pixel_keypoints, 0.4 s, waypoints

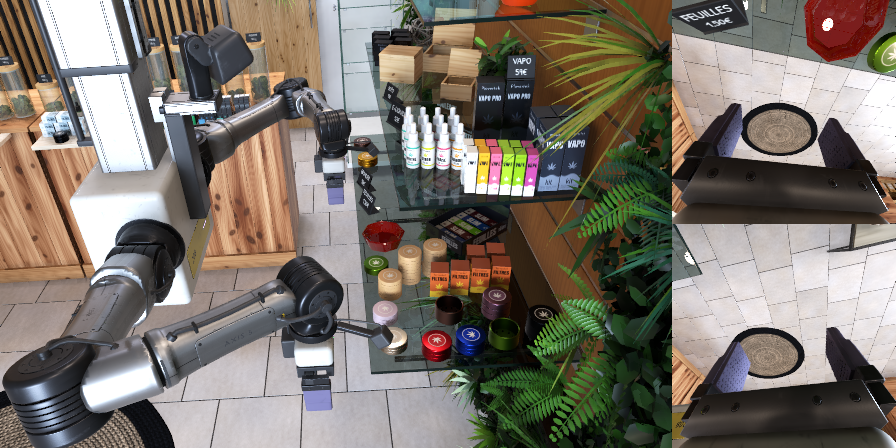R -26 234 883, 6 83 56, 1 56 -83, 94. L 0 -90 1455, 6 83 56, 1 56 -83, 94. Camera 869, -6 -83 -56

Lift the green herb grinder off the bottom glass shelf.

R478671524485709522483797525 L497404516
